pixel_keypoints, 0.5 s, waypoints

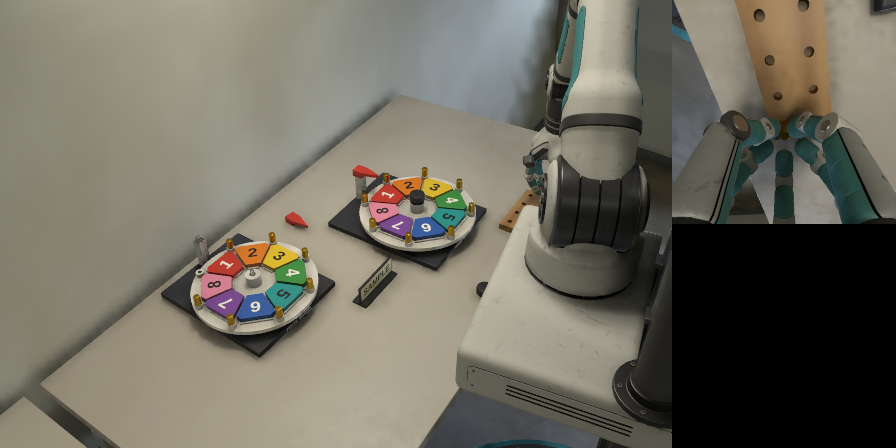R 458 -77 1404, 7 77 63, 20 -63 75, 22, tips 0 -19 147, 18 -6 147, 11 15 147, -11 15 147, -18 -6 147. Base. Camera 912, -7 -77 -63

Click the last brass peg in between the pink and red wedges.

R718380505710460505709442505t500499499i500500500m500500500r500500500l500500500 B500500500
